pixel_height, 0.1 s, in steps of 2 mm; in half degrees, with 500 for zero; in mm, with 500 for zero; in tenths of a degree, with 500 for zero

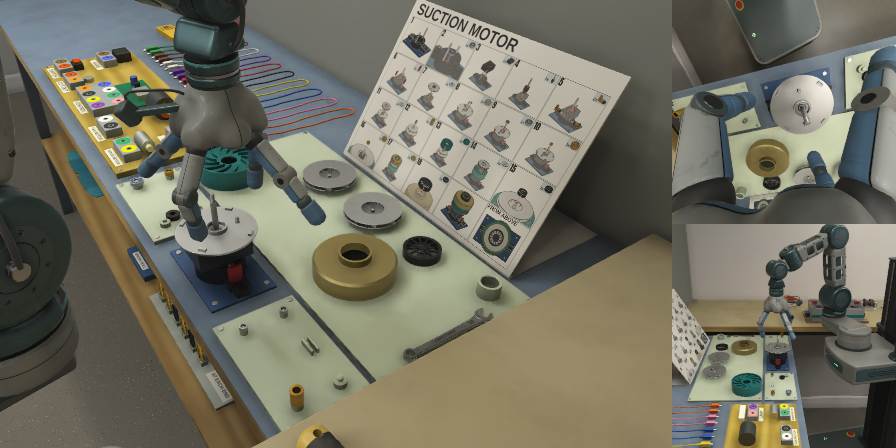R -132 416 631, 0 100 0, 42 0 91, 106, tips 0 -61 158, 124 0 138, 0 63 158, -124 0 138. Base. Camera 1349, 1 58 81, 100 -1 0

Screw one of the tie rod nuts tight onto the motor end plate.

R242213465500537500481t500511500i500500499m500489500r500500500 B500500500
